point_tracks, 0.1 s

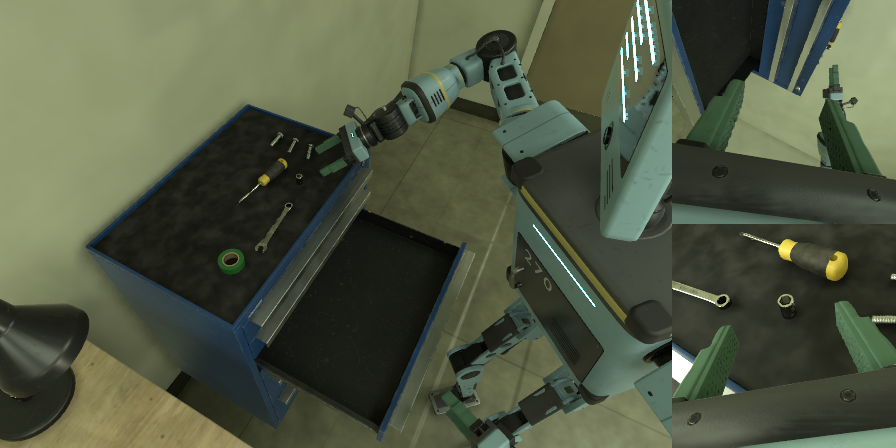R -36 -174 1149, -85 43 30, -16 -76 62, 80. L 224 354 817, -50 -46 73, -28 -71 -64, 63. Camera 1152, 0 -63 -77
0: (360.3, 137.5, 1.113)
1: (324.5, 171.6, 1.118)
2: (319.3, 146.9, 1.180)
10: (499.6, 460.3, 0.730)
11: (448.4, 396.6, 0.791)
12: (452.9, 415.2, 0.844)

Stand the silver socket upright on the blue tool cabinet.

0: (374.7, 131.4, 1.107)
1: (339.0, 166.6, 1.109)
2: (332.4, 140.8, 1.175)
10: (499.9, 460.3, 0.729)
11: (448.6, 396.6, 0.791)
12: (453.1, 415.3, 0.844)
